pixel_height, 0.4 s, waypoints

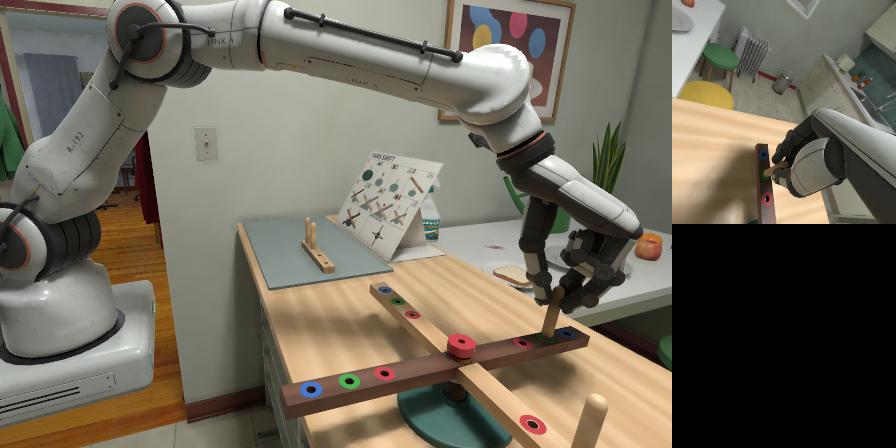R 309 225 438, -4 100 -2, 98 4 -19, 3, tips 21 53 176, 34 77 178, 9 77 178, -14 61 80, -31 59 72. Base. Camera 367, 0 28 96, 100 -1 0

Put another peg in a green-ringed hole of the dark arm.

R555303124499500503497t501511496i498495498m500495498r500500500l501500500
